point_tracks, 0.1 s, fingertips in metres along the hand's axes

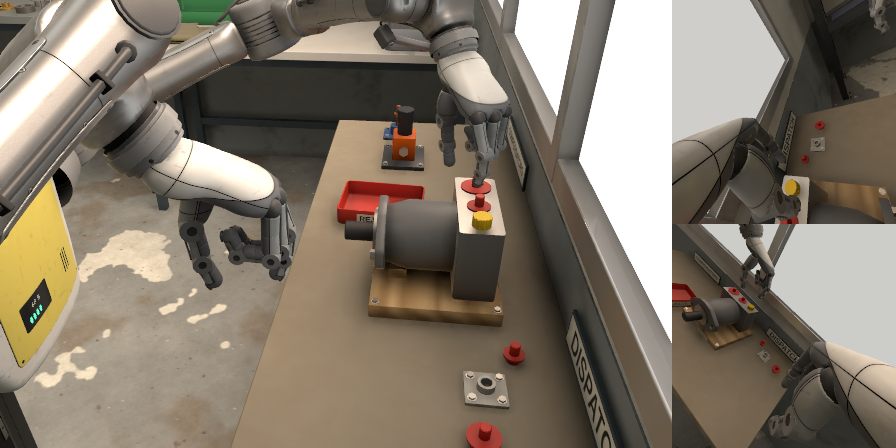R -87 44 558, 1 85 53, 99 -8 11, 27, tips 14 21 134, 17 81 135, 7 47 80, -11 43 72. L 173 -78 795, 1 85 53, -45 -47 76, 32, tips 13 -17 134, 16 -84 135, 7 -47 79, -10 -43 70. Base. Camera 595, -1 -85 -53
0: (230.3, 154.8, 0.494)
1: (219.2, 271.1, 0.555)
2: (268.4, 266.6, 0.560)
3 thumb: (0.014, 0.021, 0.134)
4 index: (0.017, 0.081, 0.135)
5 middle: (0.007, 0.047, 0.080)
6 ring: (-0.011, 0.043, 0.072)
10: (471.9, 79.8, 0.731)
11: (450.4, 158.6, 0.814)
12: (474.0, 173.6, 0.775)
13 thumb: (0.013, -0.017, 0.134)
14 index: (0.016, -0.084, 0.135)
15 middle: (0.007, -0.047, 0.079)
16 ring: (-0.010, -0.043, 0.070)
base: (0.000, 0.000, 0.000)

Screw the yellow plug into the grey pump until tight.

0: (230.2, 155.1, 0.494)
1: (219.0, 271.3, 0.555)
2: (268.5, 266.8, 0.560)
3 thumb: (0.013, 0.021, 0.134)
4 index: (0.016, 0.081, 0.135)
10: (463.9, 70.8, 0.727)
11: (442.9, 151.0, 0.809)
12: (465.8, 165.5, 0.771)
13 thumb: (0.013, -0.018, 0.134)
15 middle: (0.007, -0.047, 0.080)
16 ring: (-0.010, -0.043, 0.071)
